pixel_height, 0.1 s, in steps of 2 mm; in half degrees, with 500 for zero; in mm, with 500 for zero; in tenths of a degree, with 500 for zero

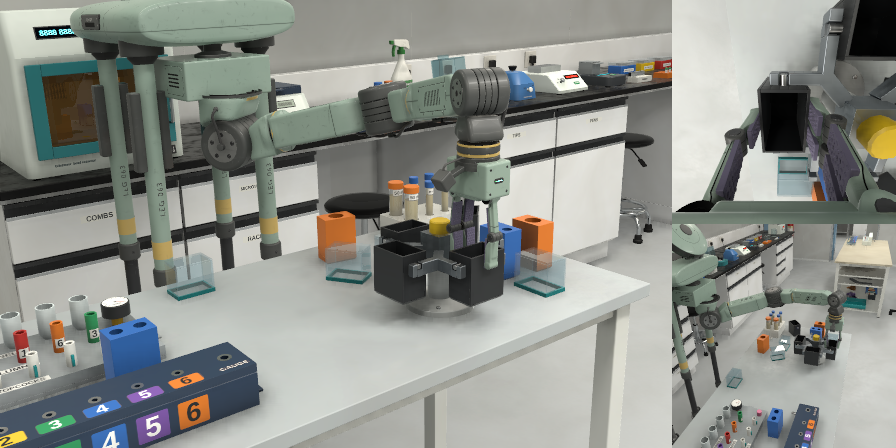R 202 388 1098, 0 100 0, -58 0 82, 47. Base. Camera 1302, -1 29 96, 100 4 0

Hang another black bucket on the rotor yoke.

R476251457500500500512
